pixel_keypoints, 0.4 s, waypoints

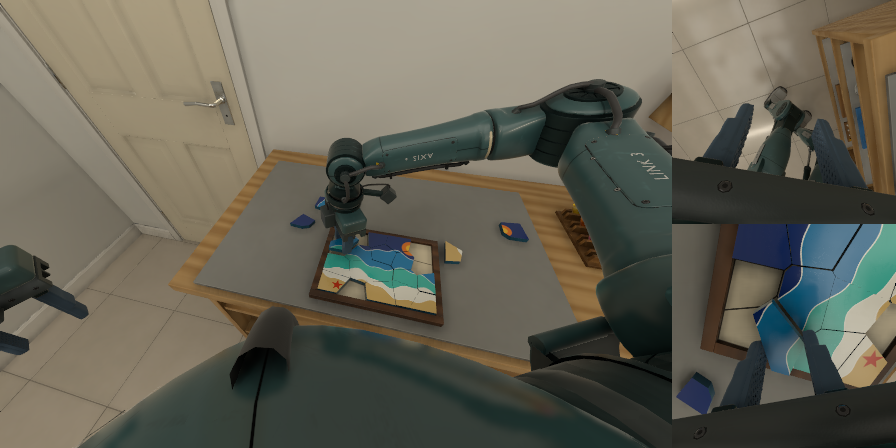R 16 40 533, 0 67 74, 34 70 -63, 35. L -400 142 323, 0 67 74, 71 -52 47, 56. Base. Head -13 48. Camera 483, 0 -67 -74

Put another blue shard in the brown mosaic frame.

R508472511502517504510539515 L122590501246623500176682498 B500500500
